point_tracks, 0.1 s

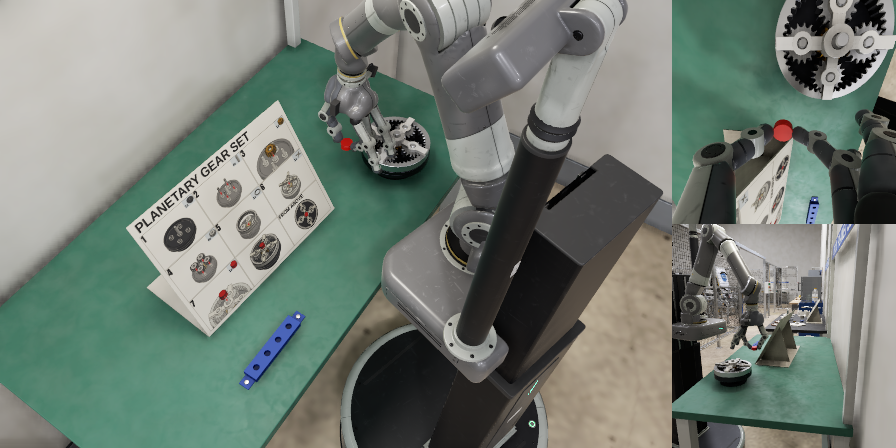R 26 -193 1433, -3 61 79, 81 47 -33, 24, tips 0 -26 176, 30 100 174, 0 21 178, -30 101 173. Base. Camera 1199, -1 -58 -82
0: (349.0, 98.2, 1.338)
1: (338.6, 134.4, 1.440)
2: (354.3, 142.6, 1.426)
3: (0.000, -0.026, 0.176)
4: (0.030, 0.100, 0.174)
5: (0.000, 0.021, 0.178)
6: (-0.030, 0.101, 0.173)
base: (0.000, 0.000, 0.000)

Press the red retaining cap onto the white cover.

0: (366.7, 86.2, 1.336)
1: (358.2, 124.9, 1.436)
2: (368.6, 130.2, 1.426)
3: (0.000, -0.022, 0.174)
5: (0.000, 0.014, 0.175)
